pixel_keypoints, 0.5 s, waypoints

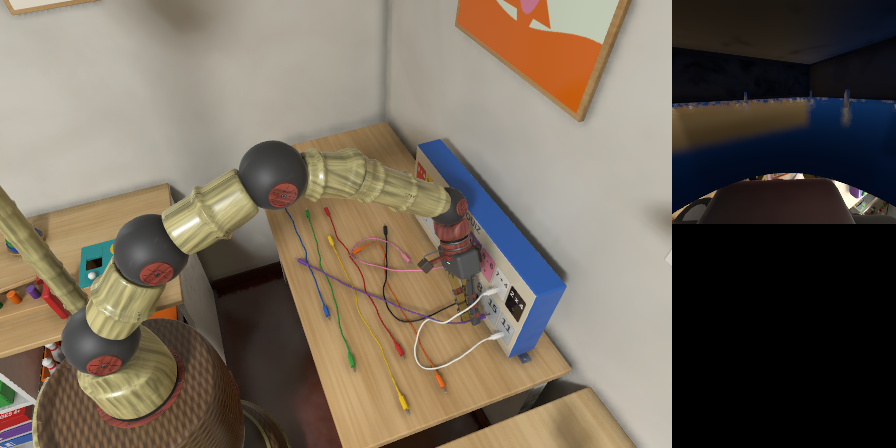R 316 212 1055, 29 90 33, 27 25 -93, 11. Camera 989, -6 -69 -72

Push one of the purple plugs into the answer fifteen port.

R627565500635629495640634505
